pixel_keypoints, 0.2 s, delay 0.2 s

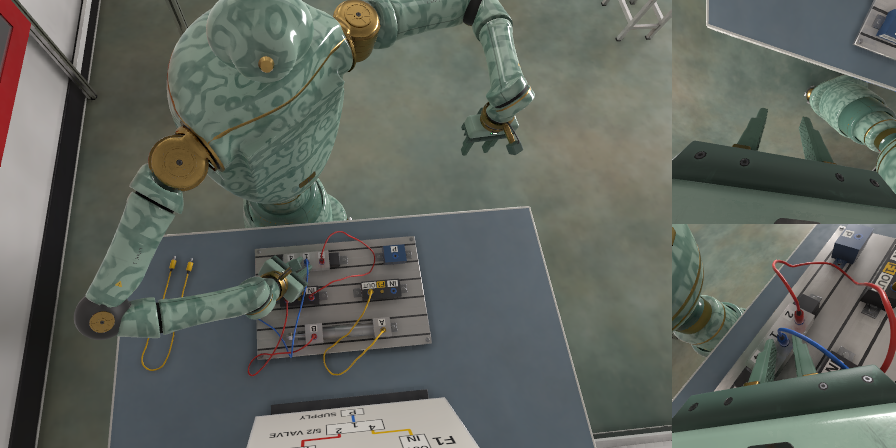R -88 110 1059, 44 -26 86, 77 61 -21, 24. L 356 -192 1016, -1 35 94, -99 14 -6, 46. Base. Camera 1904, 2 -34 -94

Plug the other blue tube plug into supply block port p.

R435589461454554466467571467 L655345500 B500500500
